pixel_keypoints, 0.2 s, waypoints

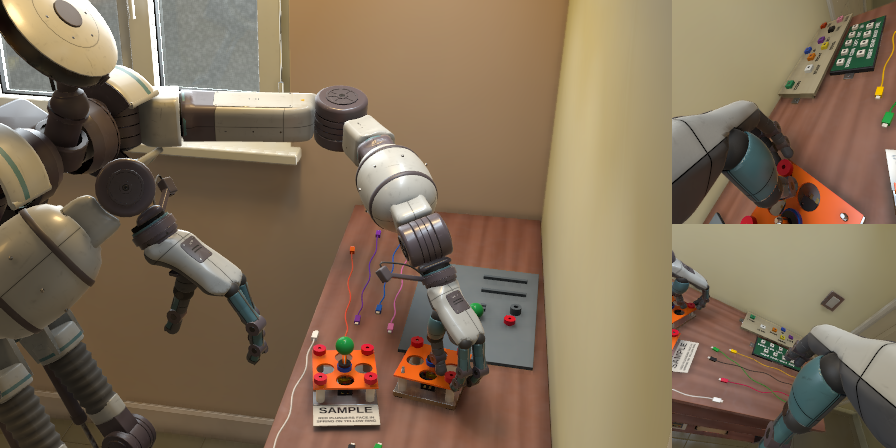R -177 162 1322, -1 89 45, 92 19 -35, 119, tips 21 -14 152, 30 130 154, 6 130 155. L 213 275 1653, -2 89 45, -62 -36 70, 27, tips 22 -30 152, 34 -79 155, 9 -78 153. Base. Camera 1059, 1 -89 -45

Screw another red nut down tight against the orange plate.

R374556500 L620640500606716497626728504t499496501i500498500m500497501 B500500500
